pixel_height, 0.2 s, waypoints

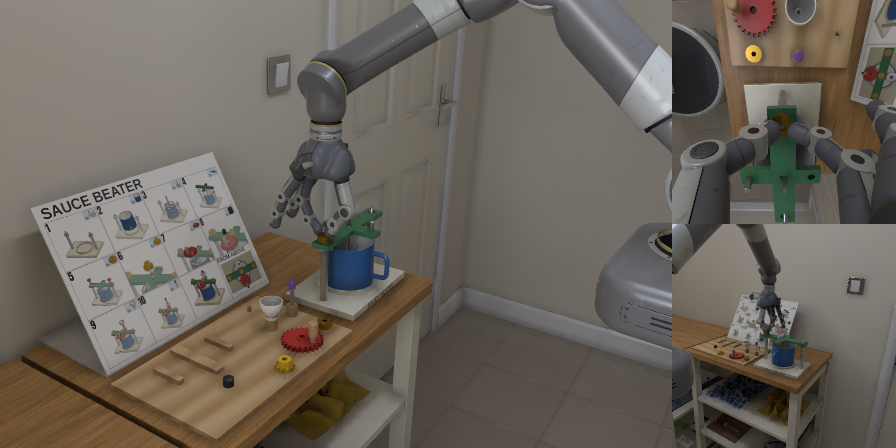R -10 493 1195, 0 100 0, -82 0 58, 6, tips 0 -15 172, 30 95 176, 0 14 175, -30 102 173. Camera 669, 1 38 93, 100 -3 0

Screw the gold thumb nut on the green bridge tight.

R323228170500519500494t500519490i500500500m500465480r500500500
